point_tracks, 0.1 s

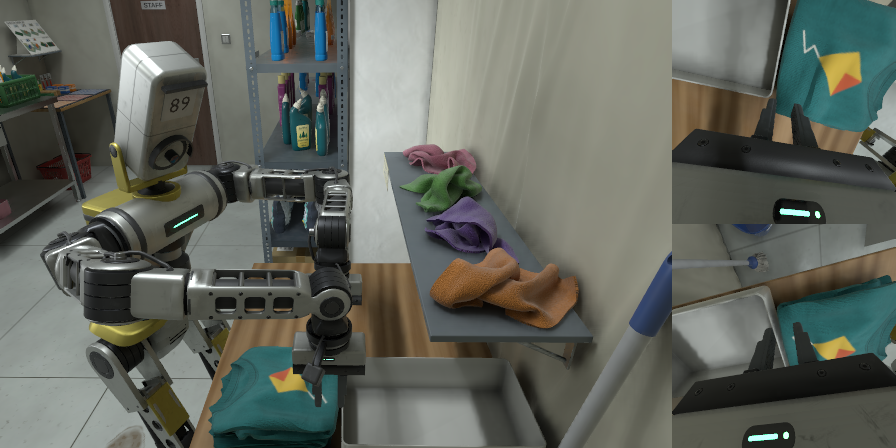R -10 288 742, 0 90 44, -100 -1 2, 26. L -7 219 876, 0 98 22, -100 -1 2, 22. Base. Camera 1559, -1 -89 -45
0: (328.2, 340.3, 0.689)
1: (342.6, 397.0, 0.741)
2: (314.8, 396.5, 0.742)
10: (331.5, 276.4, 0.850)
11: (320.7, 334.6, 0.876)
12: (342.2, 334.8, 0.875)
base: (0.000, 0.000, 0.000)

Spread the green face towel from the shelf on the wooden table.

0: (316.4, 331.7, 0.681)
1: (334.9, 388.7, 0.734)
2: (306.9, 389.1, 0.736)
10: (321.7, 268.6, 0.842)
11: (312.1, 327.8, 0.869)
12: (336.8, 327.2, 0.868)
